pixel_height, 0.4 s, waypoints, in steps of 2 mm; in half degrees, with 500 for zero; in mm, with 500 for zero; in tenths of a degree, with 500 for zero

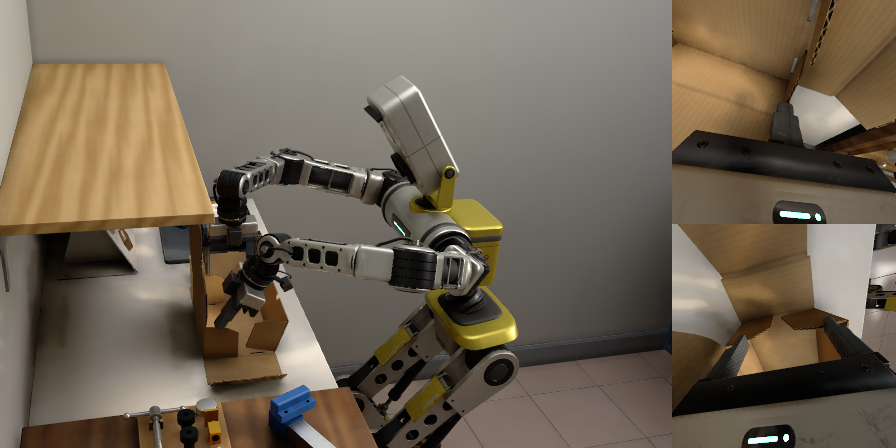R -187 880 1597, 1 100 0, 96 -1 27, 105. L -182 885 1361, -52 85 -2, 26 14 -96, 0. Base. Camera 1779, 3 43 90, 100 -7 0

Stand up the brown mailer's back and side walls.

R226271443500500501460 L220324444500500499501 B500500500
